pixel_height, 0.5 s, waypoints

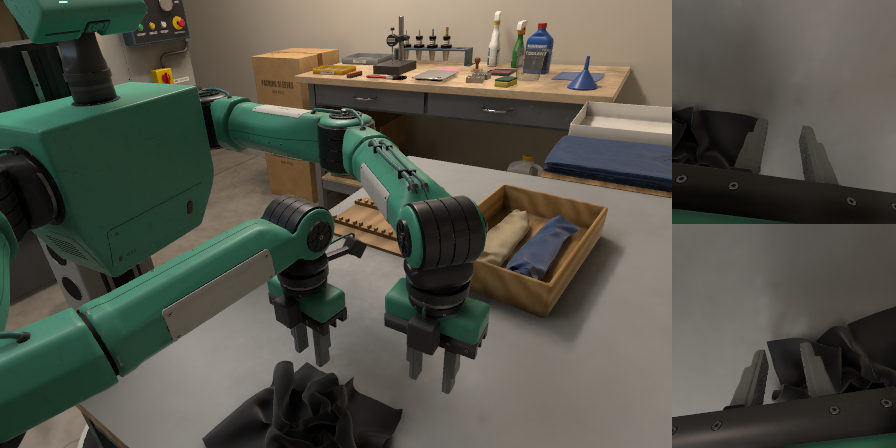R -65 471 481, 0 100 -1, 74 0 -68, 34. L 95 440 396, 0 100 0, 83 0 -55, 33. Base. Camera 514, -3 48 88, 100 6 0

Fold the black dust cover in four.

R311353034500500500500 L431373074500500500500 B500500500
